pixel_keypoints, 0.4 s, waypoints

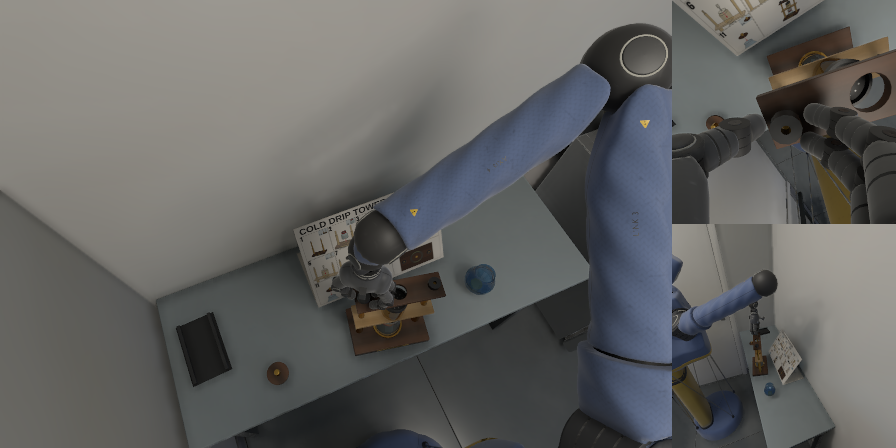R 65 171 1019, 2 47 88, 98 16 -10, 34, tips 0 -29 176, 15 28 178, -15 27 178. Base. Camera 1342, -1 -46 -89

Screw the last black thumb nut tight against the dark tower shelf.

R528581499516617489536595510t500501500i500500500m500500500 B500500500
